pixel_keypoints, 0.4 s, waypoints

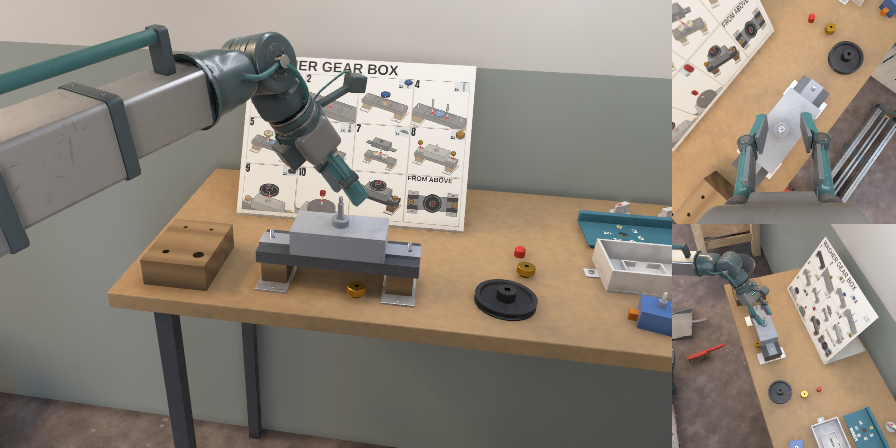R 15 -53 837, 47 59 65, 52 41 -75, 42. Camera 507, 2 -88 -47

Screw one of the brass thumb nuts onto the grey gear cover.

R606305511603406501629432499
